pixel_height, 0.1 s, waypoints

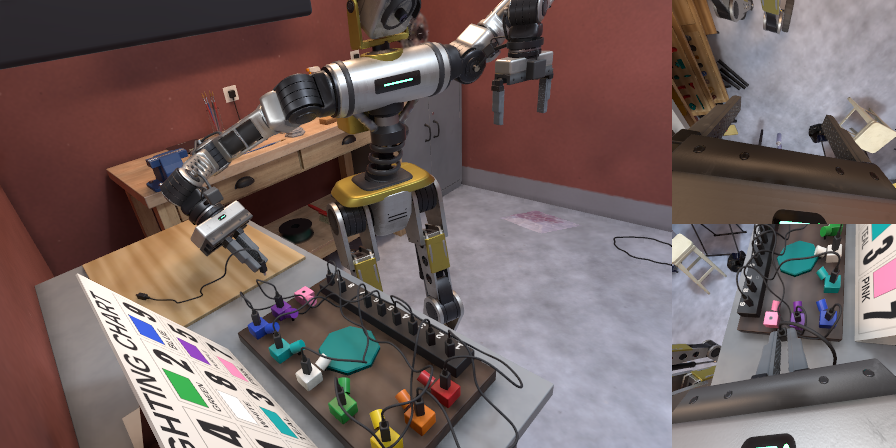R -216 405 653, 61 71 -35, -52 3 -85, 11. L 377 264 908, 0 100 0, 93 0 36, 110. Base. Camera 524, -7 47 88, 99 15 0

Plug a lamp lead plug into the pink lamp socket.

R266264110496496501489 L520112260 B500500500
